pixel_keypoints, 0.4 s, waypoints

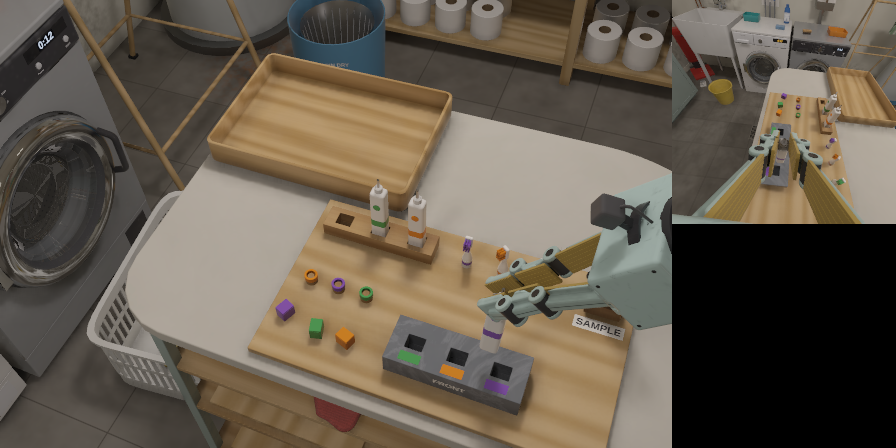R 196 84 874, -55 29 79, 41 -73 55, 19. Camera 1839, -8 -62 -78

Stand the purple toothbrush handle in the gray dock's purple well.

R754609517672660520678629515
